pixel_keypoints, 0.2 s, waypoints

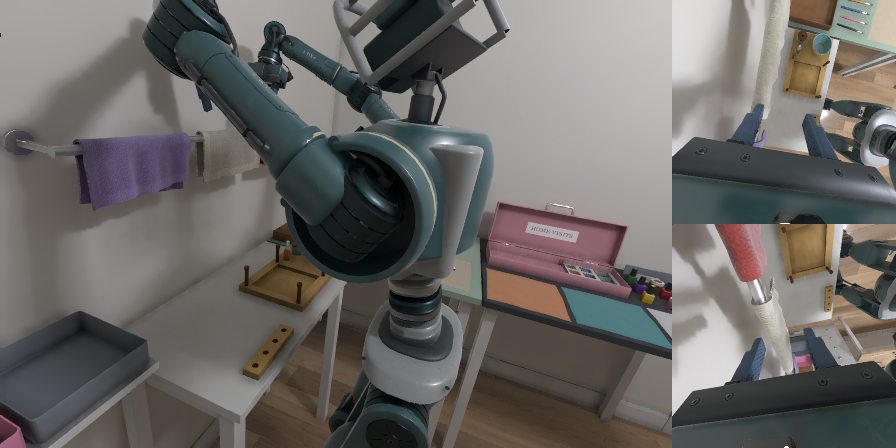R -221 -330 947, -23 97 4, 92 23 -30, 55. L -275 -273 773, 1 76 65, 92 25 -31, 55. Base. Camera 586, 10 -93 -36

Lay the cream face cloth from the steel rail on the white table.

R424271512405330511427334511 L355250536383334532359328531 B499499500
